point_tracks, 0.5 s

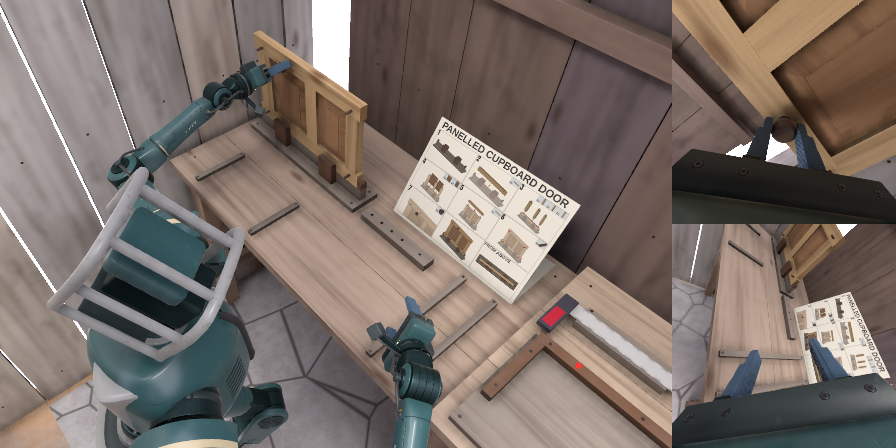R 130 187 1093, -3 -37 93, 46 -83 -31, 67. L -146 -429 1499, 75 -49 44, -50 1 86, 31. Base. Camera 1170, 1 -66 -75
0: (409.3, 351.9, 0.981)
1: (389.4, 333.6, 1.106)
2: (410.9, 299.6, 1.079)
10: (245.4, 82.3, 1.445)
11: (277.8, 68.4, 1.521)
12: (285.6, 63.6, 1.477)
base: (0.000, 0.000, 0.000)

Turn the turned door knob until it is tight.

0: (409.3, 352.0, 0.981)
1: (389.4, 333.6, 1.106)
2: (410.9, 299.6, 1.079)
10: (245.6, 82.6, 1.446)
11: (276.6, 69.0, 1.528)
12: (287.0, 62.8, 1.470)
